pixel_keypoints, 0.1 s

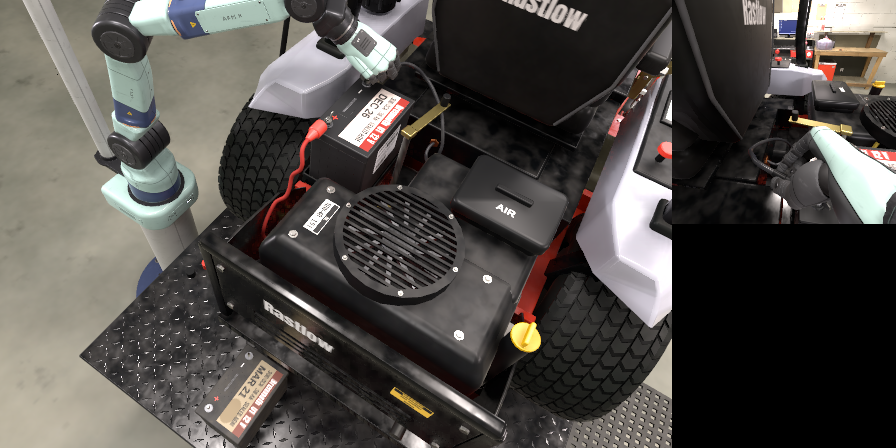R 109 -325 955, 32 11 94, 73 60 -32, 0, tips 17 36 124, 16 57 125, 6 33 94, -10 43 56, -22 42 51. Camera 1929, 9 -54 -83

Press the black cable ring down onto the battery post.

R536226502547263502554271501t500520493i504482492m500502506r500500500l500500500
